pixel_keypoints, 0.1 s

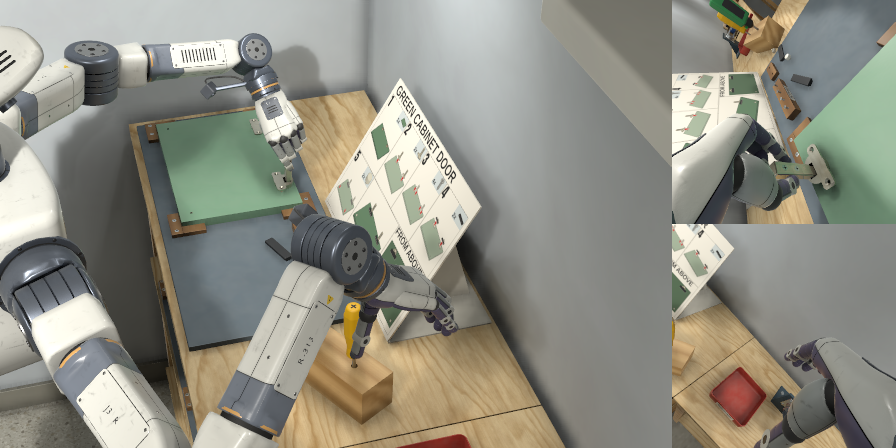R 78 141 1418, 0 79 61, 86 -32 40, 96, tips 15 -12 123, 21 106 124, 4 106 125, -13 107 122, -28 104 102. L -96 -124 2183, 29 71 64, -26 -58 77, 5, tips 15 -32 124, 16 -59 125, 7 -45 63, -10 -42 56, -22 -42 51. Base. Camera 1328, 0 -79 -61

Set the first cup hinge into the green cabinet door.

R561555500 L431341502450406501452415503t501491498i501509497m500500500r500500500l501501500 B500500500
